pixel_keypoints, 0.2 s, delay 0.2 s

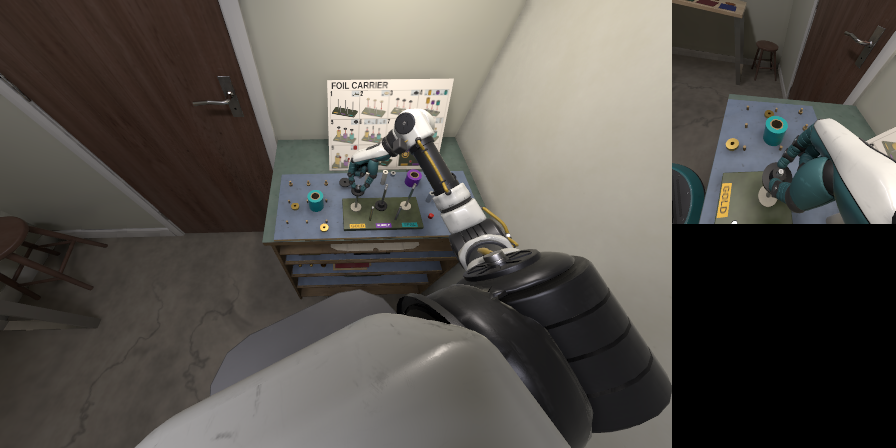R 68 -115 696, -15 78 61, -92 -34 20, 6, tips 16 32 124, 16 61 125, 7 44 64, -10 42 57, -22 41 52. Base. Camera 672, 0 -52 -86

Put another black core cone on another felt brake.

R529406574522461568517458565t501506499i501495498m500500501r500500500l500500500 B500500500
